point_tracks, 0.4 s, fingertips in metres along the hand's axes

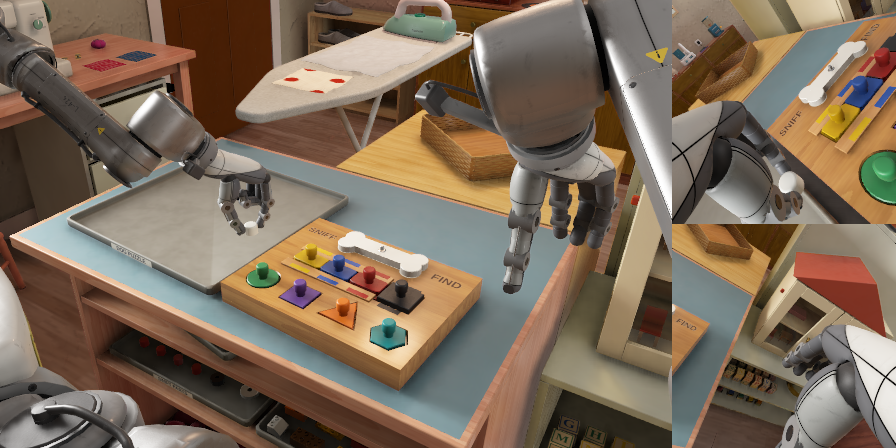R 199 27 594, -1 87 50, 71 -34 61, 104, tips 9 -10 133, 25 112 135, 7 113 135, -11 113 131. L -145 -1 1031, 4 85 53, -83 32 -45, 9, tips 16 -32 134, 17 -68 135, 7 -47 73, -11 -45 64. Camera 611, 1 -87 -50
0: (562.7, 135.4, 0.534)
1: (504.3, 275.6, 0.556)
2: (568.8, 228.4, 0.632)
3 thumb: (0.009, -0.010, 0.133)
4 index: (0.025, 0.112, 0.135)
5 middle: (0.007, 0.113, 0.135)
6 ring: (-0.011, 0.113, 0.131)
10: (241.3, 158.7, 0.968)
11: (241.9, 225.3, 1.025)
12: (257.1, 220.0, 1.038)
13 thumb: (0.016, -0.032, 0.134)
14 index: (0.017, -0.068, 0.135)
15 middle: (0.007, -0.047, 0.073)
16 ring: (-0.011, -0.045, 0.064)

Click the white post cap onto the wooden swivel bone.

0: (563.6, 135.9, 0.535)
1: (505.2, 276.0, 0.557)
2: (569.4, 228.7, 0.632)
10: (305.3, 152.9, 0.954)
11: (304.5, 219.9, 1.013)
12: (314.7, 216.2, 1.022)
13 thumb: (0.016, -0.037, 0.133)
14 index: (0.017, -0.063, 0.134)
15 middle: (0.007, -0.048, 0.071)
